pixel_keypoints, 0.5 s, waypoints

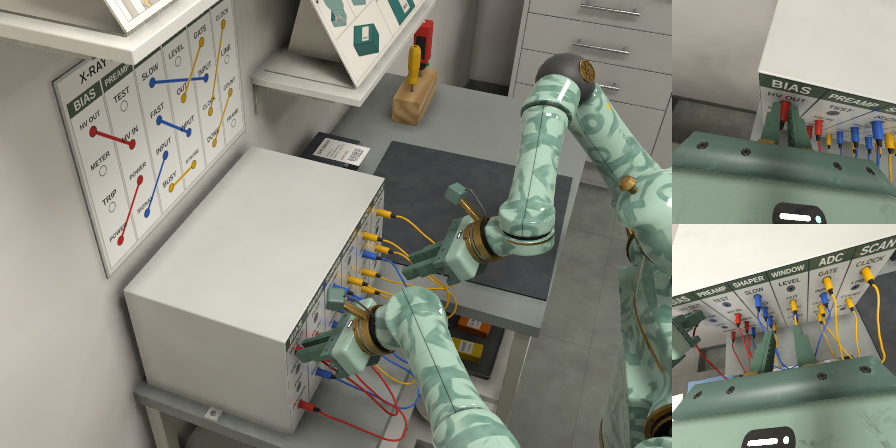R 126 67 1188, -71 31 64, 38 -59 71, 26. L -41 190 1110, -72 30 63, 38 -59 71, 12. Base. Camera 1891, 0 -76 -65

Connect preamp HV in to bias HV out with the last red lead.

R639525503570579496584538510 L533661497481670502469702493 B500500500
